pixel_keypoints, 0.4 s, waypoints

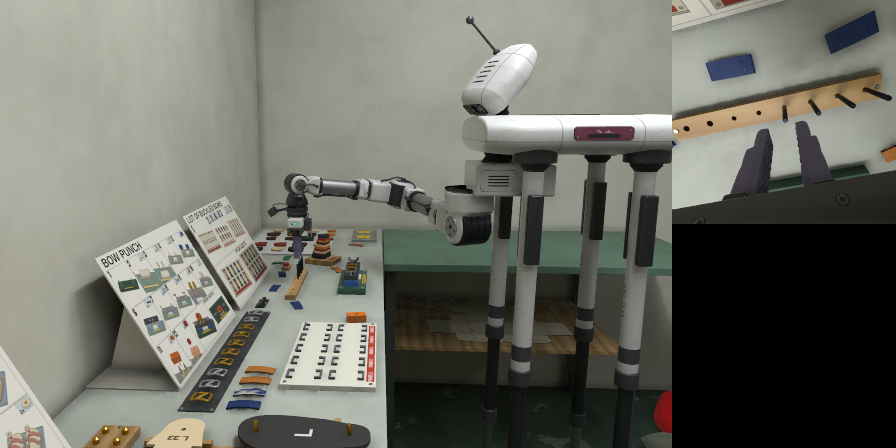R -122 94 1754, 1 98 18, 8 -18 98, 24. Base. Camera 516, -1 -98 -18

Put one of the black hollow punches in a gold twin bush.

R459504505460562505462557505 B500500500
